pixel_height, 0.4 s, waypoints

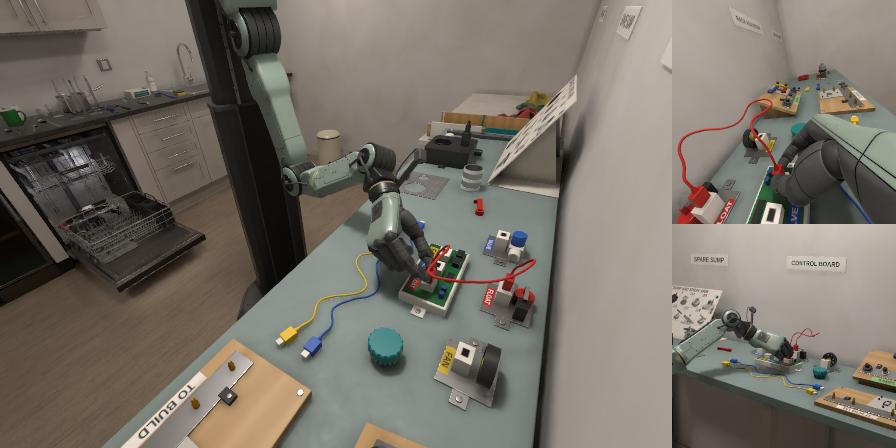R 147 396 426, 59 66 -47, -61 -2 -80, 3, tips 21 42 148, 22 73 150, 9 54 76, -14 52 68. Base. Camera 459, -3 56 83, 100 6 0

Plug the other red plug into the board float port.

R425267065502500502497t500516495i502482494m500500499r500500499
